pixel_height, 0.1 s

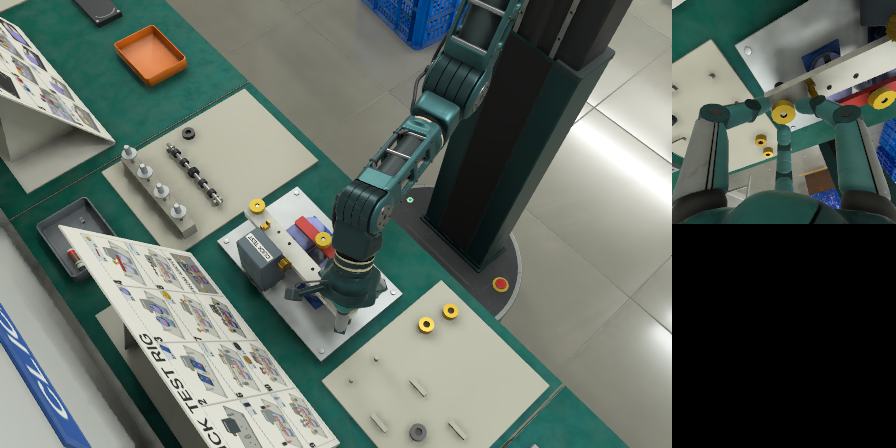R 51 959 404, 2 99 10, 24 -11 96, 36, tips 0 -27 152, 21 12 152, -23 13 152. Base. Camera 1051, 3 86 50, 100 -3 0

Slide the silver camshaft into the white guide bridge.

R347301092500500500504t500500500i504502501m499500500 B500500500
